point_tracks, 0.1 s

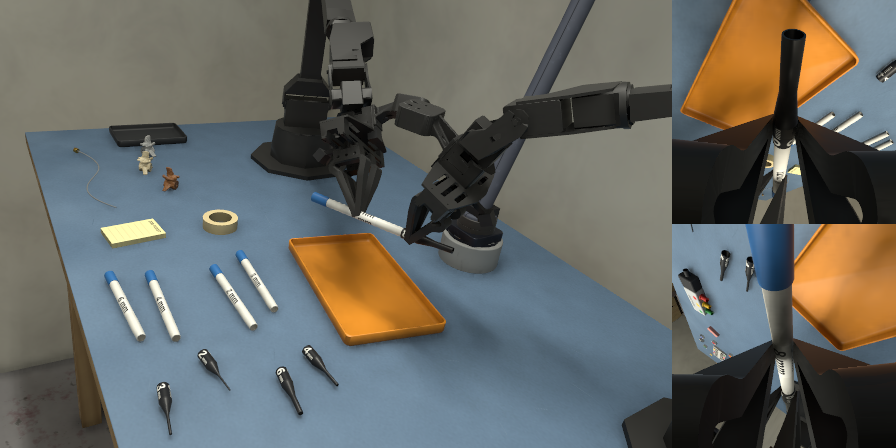R 32 -21 810, 8 97 -25, 40 20 89, 11. L 98 10 770, -50 61 61, -54 33 -78, 13. Camera 1288, 12 -88 -45
0: (351.7, 124.5, 0.840)
1: (354.9, 204.6, 0.796)
2: (363.3, 209.7, 0.823)
10: (472.2, 168.3, 0.697)
11: (406.0, 235.6, 0.757)
12: (417.5, 226.9, 0.783)

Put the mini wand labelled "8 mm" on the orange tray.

0: (351.1, 124.4, 0.839)
1: (355.6, 205.4, 0.800)
2: (361.3, 208.8, 0.818)
10: (471.2, 168.5, 0.697)
11: (406.4, 233.9, 0.761)
12: (414.4, 227.8, 0.779)
